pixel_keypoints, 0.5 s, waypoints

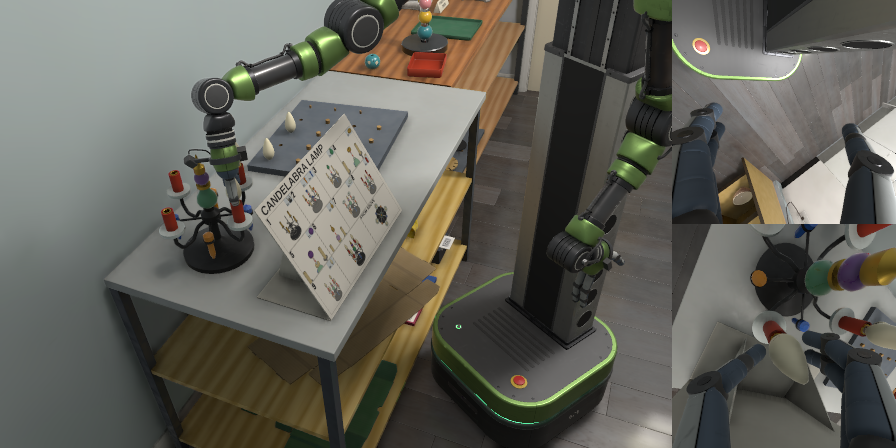R -232 -75 1398, 1 56 83, -22 -81 55, 40, tips 0 -29 145, 12 28 146, -12 29 146. L 671 144 1579, 40 57 72, 75 -66 11, 126, tips 0 75 145, 12 -74 147, -12 -74 147. Base. Camera 1810, -7 -78 -62

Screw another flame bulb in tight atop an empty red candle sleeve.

R405383519413452514383442487t500500500i500500499m500500500 L756546500 B500500500
